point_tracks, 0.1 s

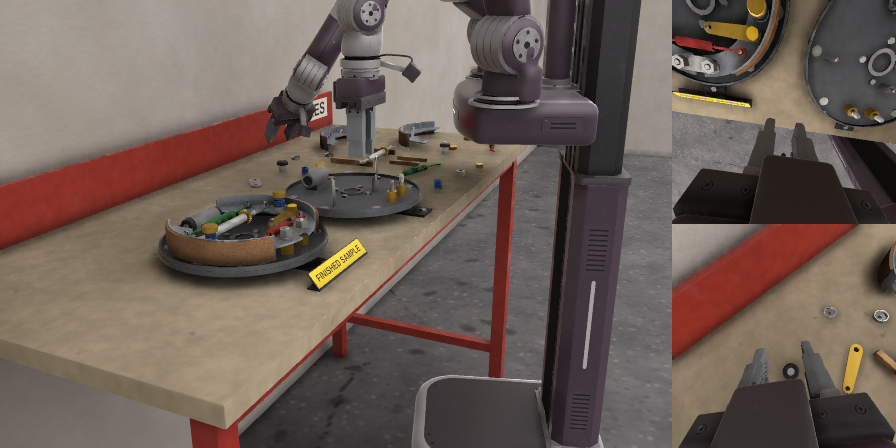R -139 -218 1653, -37 49 79, 84 -18 51, 44. L 44 -131 1175, 2 95 32, 48 -29 83, 24. Base. Camera 1269, -2 -95 -32
0: (294.0, 102.5, 1.559)
1: (266.3, 135.0, 1.637)
2: (289.4, 132.0, 1.670)
10: (360.1, 76.7, 1.137)
11: (365.9, 144.8, 1.193)
12: (354.7, 149.8, 1.157)
base: (0.000, 0.000, 0.000)

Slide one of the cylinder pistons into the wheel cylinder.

0: (295.9, 113.6, 1.564)
1: (268.1, 145.5, 1.642)
2: (291.1, 142.4, 1.674)
10: (360.2, 76.7, 1.137)
11: (365.9, 144.9, 1.193)
12: (354.7, 149.8, 1.157)
